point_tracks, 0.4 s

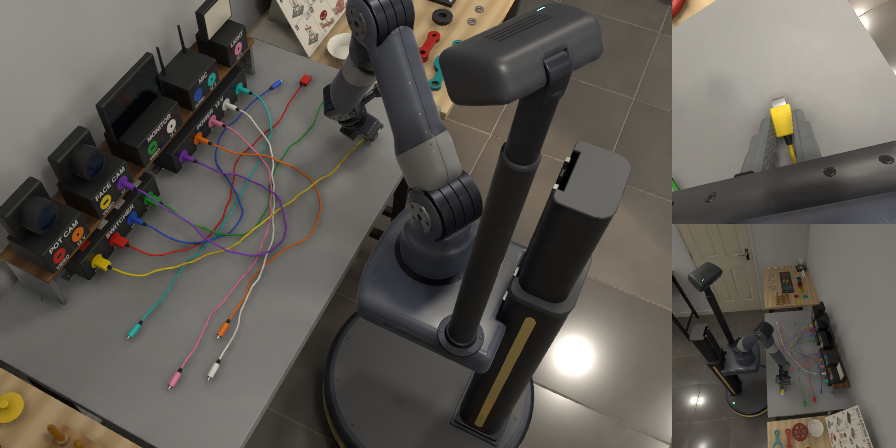R 80 -224 1728, 32 18 93, 76 53 -36, 20. Base. Camera 1320, 0 -56 -83
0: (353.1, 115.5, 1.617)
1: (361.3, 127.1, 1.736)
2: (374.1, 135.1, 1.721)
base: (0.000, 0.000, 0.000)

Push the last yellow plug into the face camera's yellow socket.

0: (353.6, 108.8, 1.595)
1: (365.1, 123.1, 1.710)
2: (371.6, 127.1, 1.703)
